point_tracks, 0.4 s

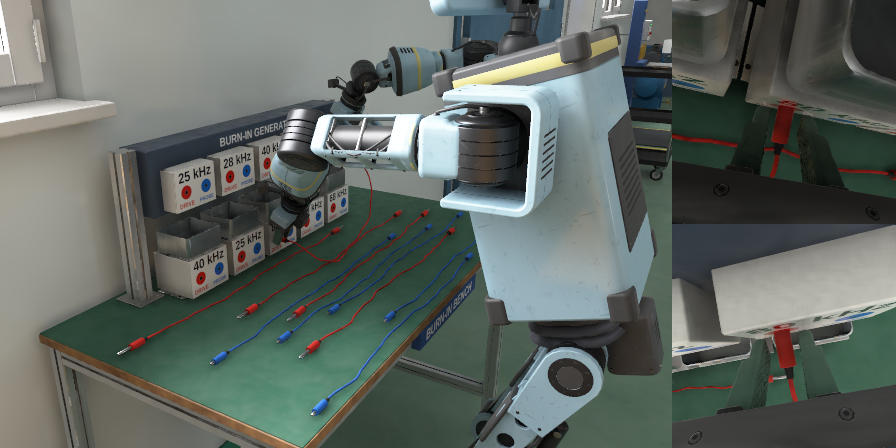R -11 -240 1717, -42 73 54, 51 -30 80, 26. L -140 31 1550, -30 64 71, 51 -52 69, 26. Base. Camera 624, 0 -94 -35
0: (349.2, 103.3, 1.652)
1: (326.8, 140.2, 1.699)
2: (335.2, 137.1, 1.736)
10: (292.1, 204.3, 1.465)
11: (285.4, 230.4, 1.566)
12: (275.2, 240.1, 1.535)
base: (0.000, 0.000, 0.000)

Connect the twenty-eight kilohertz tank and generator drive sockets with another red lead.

0: (351.1, 101.4, 1.648)
1: (328.5, 138.5, 1.694)
2: (336.9, 135.3, 1.731)
10: (293.4, 202.7, 1.459)
11: (286.6, 229.1, 1.560)
12: (276.4, 238.7, 1.528)
